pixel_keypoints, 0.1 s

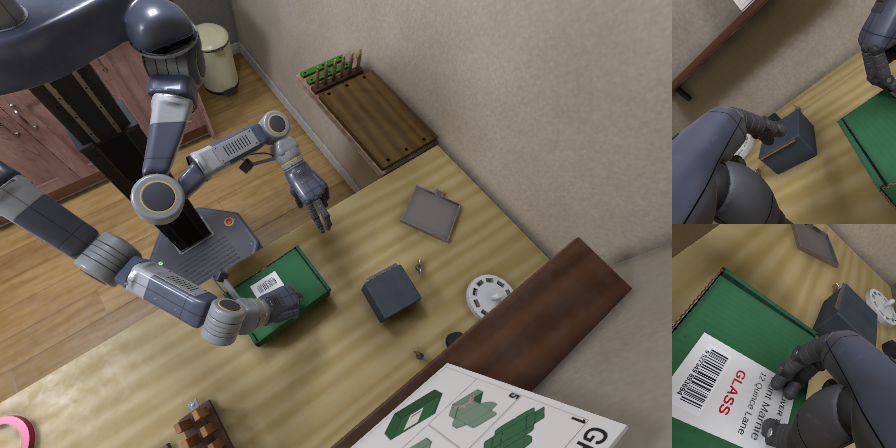R -138 207 842, -8 43 90, 84 -46 29, 26, tips 15 27 124, 24 68 125, 6 67 125, -10 41 66, -21 39 59. L -63 -22 866, 16 67 73, -59 -53 61, 96, tips 15 12 123, 24 -105 125, 6 -106 126, -10 -40 66, -21 -39 59. Base. Camera 953, 7 -42 -90

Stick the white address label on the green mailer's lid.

R438595512432621509451605512t500500500i500499500m500508503r500500500l500500500 L464434500t500500500i500499500m500500500r500500499l500500499
